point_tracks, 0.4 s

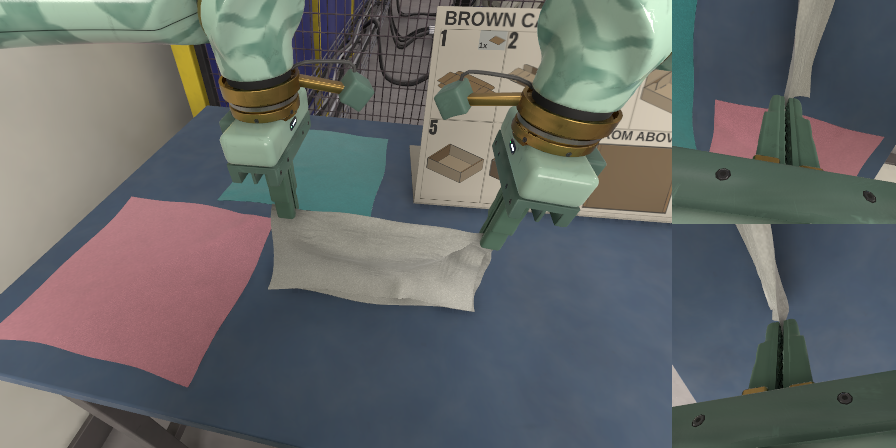R 170 12 359, -6 70 71, 21 -69 69, 2. L -58 -22 393, 6 71 70, -21 70 -69, 2. Base. Head 12 44. Camera 376, 0 -72 -70
0: (549.1, 136.0, 0.274)
1: (493.0, 241.3, 0.352)
2: (490.5, 226.6, 0.367)
10: (265.4, 107.7, 0.308)
11: (283.3, 210.4, 0.385)
12: (289.1, 198.2, 0.400)
base: (0.000, 0.000, 0.000)
head: (0.211, 0.769)

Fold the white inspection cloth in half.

0: (608.5, 137.8, 0.194)
1: (519.7, 274.5, 0.271)
2: (514.8, 253.4, 0.287)
10: (220.7, 101.6, 0.230)
11: (253.6, 233.2, 0.305)
12: (262.6, 216.3, 0.321)
